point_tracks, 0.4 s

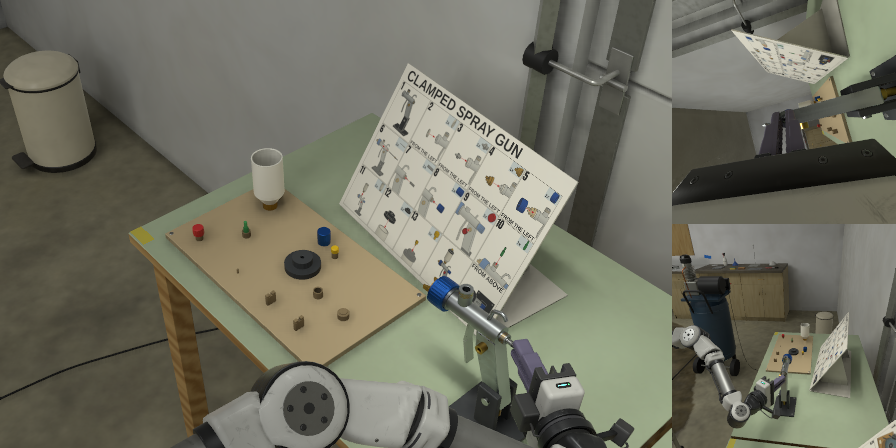R 247 171 1124, -20 -61 76, -4 78 62, 7. Base. Camera 1030, -1 -76 -65
0: (557.8, 423.5, 1.032)
1: (522.9, 344.7, 1.115)
2: (519.4, 358.6, 1.132)
base: (0.000, 0.000, 0.000)

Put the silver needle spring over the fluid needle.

0: (551.3, 417.8, 1.038)
1: (516.6, 341.6, 1.124)
2: (514.1, 352.1, 1.136)
